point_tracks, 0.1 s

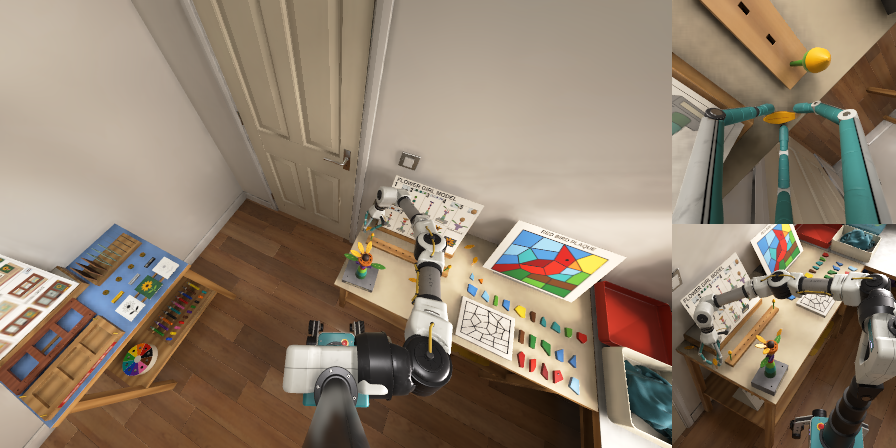R 181 27 1291, -19 56 80, -96 -26 -5, 34, tips 0 -23 199, 20 12 199, -21 12 199. Base. Camera 1156, 0 -49 -87
0: (373.4, 215.4, 1.195)
1: (371.0, 228.8, 1.293)
2: (362.0, 226.4, 1.290)
3: (0.000, -0.023, 0.199)
4: (0.020, 0.012, 0.199)
5: (-0.021, 0.012, 0.199)
base: (0.000, 0.000, 0.000)

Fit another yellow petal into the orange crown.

0: (373.3, 215.7, 1.196)
1: (370.9, 229.1, 1.294)
2: (361.9, 226.7, 1.292)
3: (0.000, -0.023, 0.200)
4: (0.021, 0.012, 0.200)
5: (-0.020, 0.012, 0.199)
